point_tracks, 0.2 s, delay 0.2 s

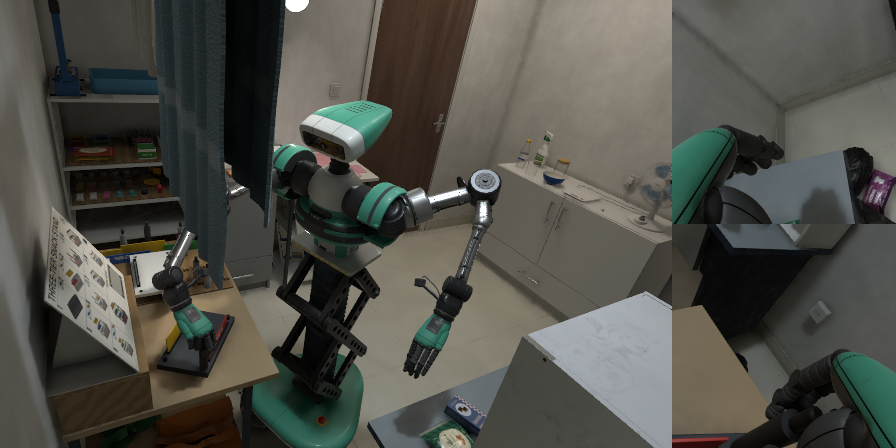R -371 344 1198, -9 87 49, 81 35 -47, 17, tips 15 30 125, 25 62 126, 6 62 125, -10 43 56, -22 42 51. L 232 373 1203, -10 86 51, 64 -33 70, 96, tips 15 12 123, 21 -106 124, 4 -106 125, -13 -107 122, -28 -104 102. Base. Camera 1014, 13 -87 -47
0: (199.2, 313.4, 1.139)
1: (197.4, 343.2, 1.207)
2: (206.4, 349.7, 1.189)
3: (0.015, 0.030, 0.125)
4: (0.025, 0.062, 0.126)
5: (0.006, 0.062, 0.125)
6: (-0.010, 0.043, 0.056)
7: (-0.022, 0.042, 0.051)
10: (426.9, 324.6, 1.143)
11: (427.9, 345.1, 1.244)
12: (407.1, 368.0, 1.163)
13: (0.015, 0.012, 0.123)
14: (0.021, -0.106, 0.124)
15: (0.004, -0.106, 0.125)
16: (-0.013, -0.107, 0.122)
17: (-0.028, -0.104, 0.102)
base: (0.000, 0.000, 0.000)

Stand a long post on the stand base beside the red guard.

0: (199.2, 314.3, 1.141)
1: (196.7, 343.3, 1.210)
2: (207.3, 351.0, 1.189)
3: (0.015, 0.027, 0.125)
4: (0.025, 0.066, 0.126)
5: (0.006, 0.066, 0.125)
6: (-0.011, 0.043, 0.056)
10: (426.8, 324.6, 1.142)
11: (427.8, 345.2, 1.243)
12: (407.0, 368.0, 1.163)
